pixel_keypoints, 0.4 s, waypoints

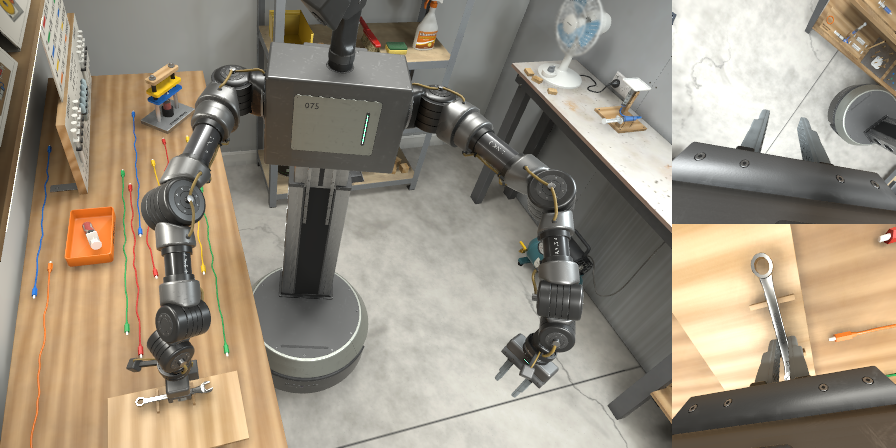R -361 393 1179, -12 68 73, -27 -73 63, 13. L 411 380 1200, -29 74 60, -61 -63 48, 40. Base. Camera 2050, 12 -68 -73

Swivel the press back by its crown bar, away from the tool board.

R341714503347763498345736506 L697692500661721500680751500 B500500500
